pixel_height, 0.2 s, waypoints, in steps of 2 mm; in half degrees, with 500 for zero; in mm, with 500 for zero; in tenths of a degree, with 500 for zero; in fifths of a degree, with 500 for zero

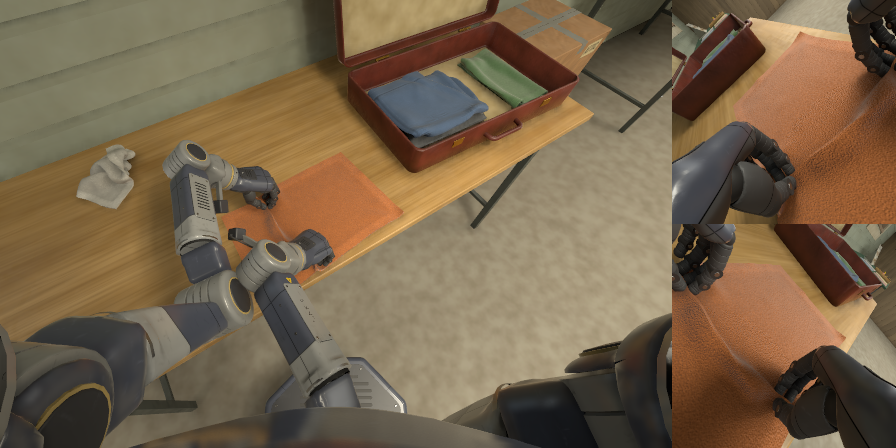R -65 683 294, 0 100 0, 56 0 83, 1, tips 17 45 121, 22 61 125, 4 61 125, -13 56 122, -28 58 109. L -183 681 446, 1 100 0, -91 1 -42, 0, tips 16 -42 122, 21 -57 125, 4 -57 125, -13 -53 122, -27 -55 109. Base. Head 0 60. Camera 1500, 0 87 50, 100 0 0

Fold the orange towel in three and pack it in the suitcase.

R306254424500499500499t502518491i499484494m500493497r500500500l500501500 L262197425500499499500t502478490i499515494m500506498r500500500l500501500 B500500500
